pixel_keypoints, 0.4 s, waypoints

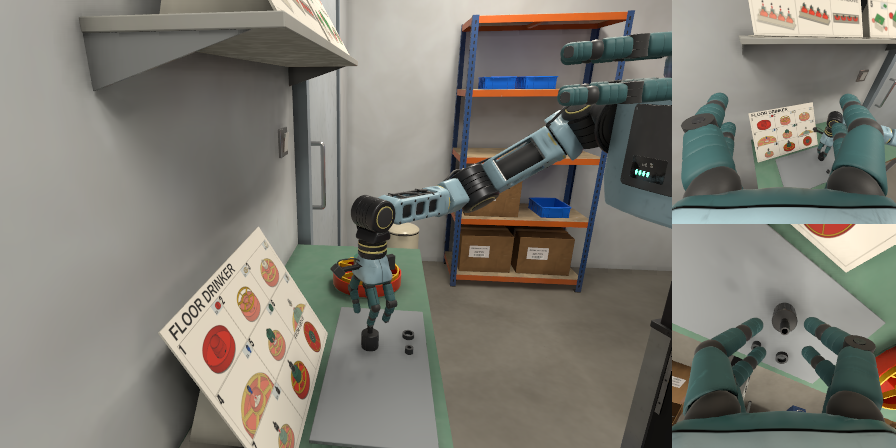R 76 189 909, 1 95 32, -43 -28 86, 42, tips 18 -29 131, 19 29 131, -19 29 131, -19 -29 131. L 239 -150 423, -89 -7 45, 45 -30 84, 112, tips 19 66 131, 19 -66 131, -19 -66 131, -19 66 131. Base. Camera 560, -1 -95 -31

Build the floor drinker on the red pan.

R534593524541678519525654524t500500500i500501500m500500500r500500500 L877257499734276500737276499 B500500500
